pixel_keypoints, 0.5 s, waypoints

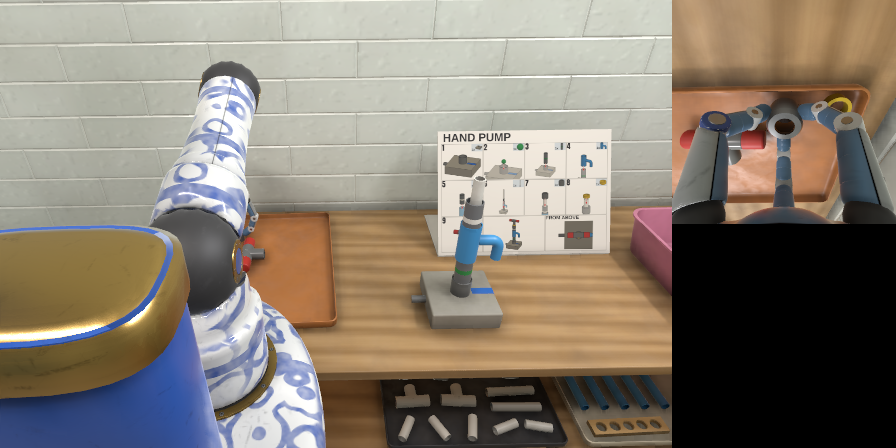R -256 18 1175, 1 84 54, 47 -48 74, 34, tips 0 -25 145, 22 13 146, -21 12 145. Base. Camera 1442, -1 -84 -54

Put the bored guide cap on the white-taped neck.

R409394387412462422421447410t500527485i465478474m534481476 B500500500
